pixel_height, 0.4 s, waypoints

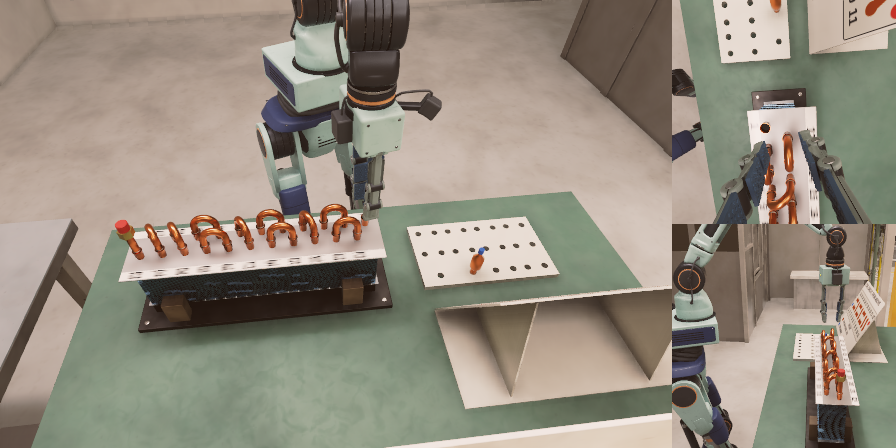R 43 454 481, 0 100 1, 30 1 -95, 40. Base. Camera 713, -1 73 68, 100 1 0

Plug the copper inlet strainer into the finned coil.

R440216197500516500500 B500500500
